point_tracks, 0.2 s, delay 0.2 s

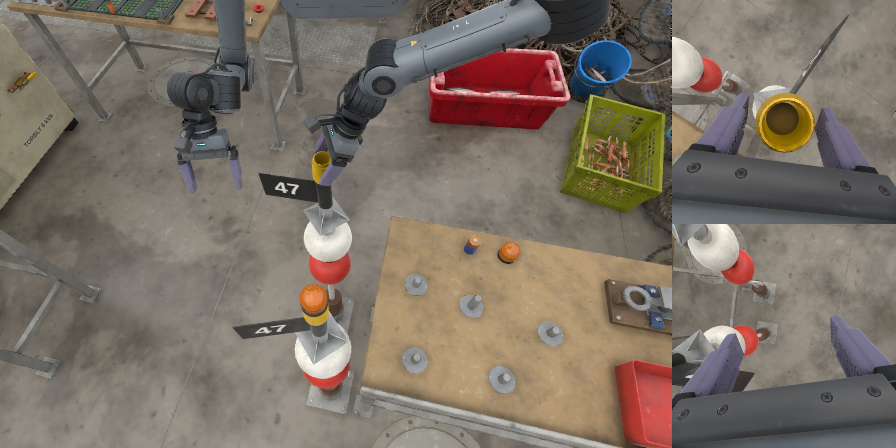R -276 -90 869, 6 83 56, -100 9 -3, 94. L -32 -133 888, -43 55 72, -23 -83 50, 72. Base. Camera 1808, -1 -51 -86
0: (201.4, 133.3, 0.802)
1: (239.7, 181.3, 0.871)
2: (189.7, 185.7, 0.868)
10: (344.2, 128.8, 0.802)
11: (317.3, 151.5, 0.911)
12: (325.6, 181.4, 0.865)
base: (0.000, 0.000, 0.000)

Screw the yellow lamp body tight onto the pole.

0: (201.4, 133.3, 0.803)
1: (239.7, 181.3, 0.872)
2: (189.7, 185.7, 0.868)
10: (329.1, 127.4, 0.789)
11: (317.7, 151.4, 0.911)
12: (326.0, 181.2, 0.865)
